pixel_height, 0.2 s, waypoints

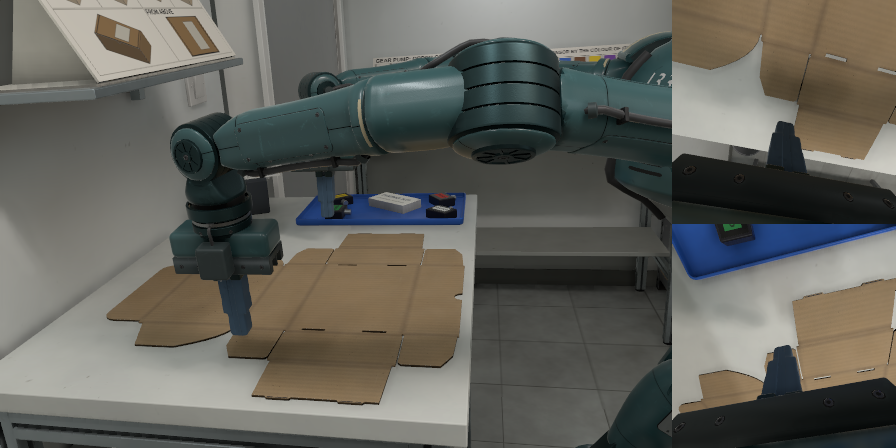R -40 321 1074, -2 100 -6, 98 1 -21, 0. L -135 323 654, 2 100 7, 98 0 -22, 0. Base. Camera 387, -2 31 95, 100 8 0

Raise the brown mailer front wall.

R329235016500499500500 L245360014500502500500 B499500500
